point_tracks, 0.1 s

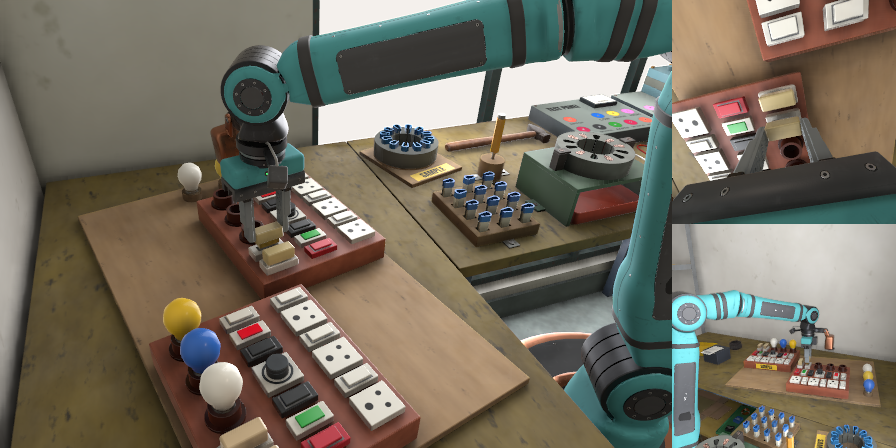R -106 5 820, -3 83 56, -84 29 -46, 45. Base. Camera 568, 3 -83 -56
0: (261.6, 155.9, 0.752)
1: (284.2, 220.4, 0.835)
2: (246.1, 232.7, 0.805)
base: (0.000, 0.000, 0.000)

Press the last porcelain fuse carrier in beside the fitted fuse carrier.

0: (261.2, 159.8, 0.756)
1: (280.5, 224.6, 0.836)
2: (249.0, 234.9, 0.811)
